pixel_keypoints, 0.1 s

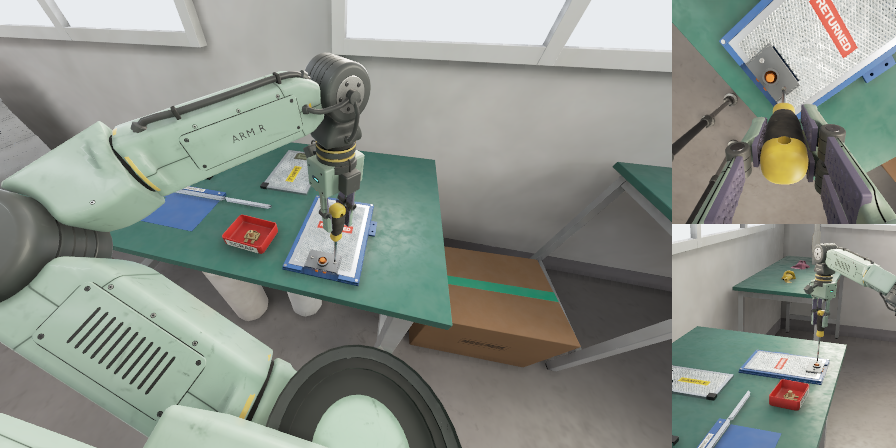R 0 -10 473, 0 69 73, 79 -45 42, 31. Base. Head 13 47. Camera 530, 0 -68 -73

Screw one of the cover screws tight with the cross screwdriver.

R500418502495500497503482507 B500500500
